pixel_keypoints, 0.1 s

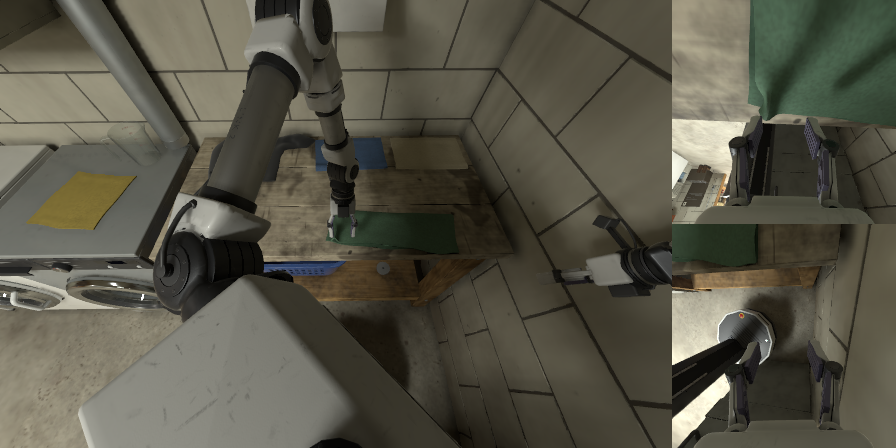R 503 125 525, -18 37 91, 98 6 17, 60. L 20 26 743, 1 79 61, 100 -2 2, 55. Camera 1550, 0 -54 -84

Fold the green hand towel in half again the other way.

R788566502 L509464509520511508497512508
